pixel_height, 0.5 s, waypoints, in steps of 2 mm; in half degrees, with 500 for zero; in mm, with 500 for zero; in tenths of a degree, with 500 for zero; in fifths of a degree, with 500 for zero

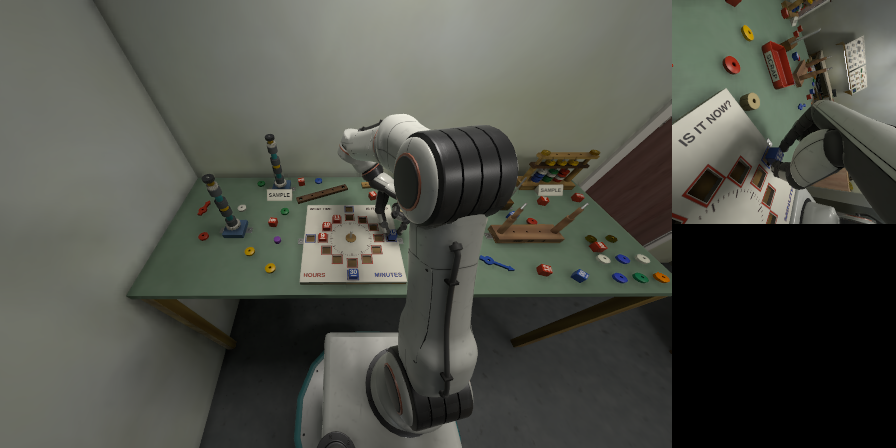R 187 574 455, 0 86 -51, 100 0 1, 9, tips 21 46 176, 22 88 178, 9 64 89, -15 60 80, -31 59 73. Base. Head 0 50. Camera 1410, 0 77 64, 100 0 0

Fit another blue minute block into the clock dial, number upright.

R392231415500500500491t502514496i502487496m500500500r500500500l501500500 B500500500 E501500
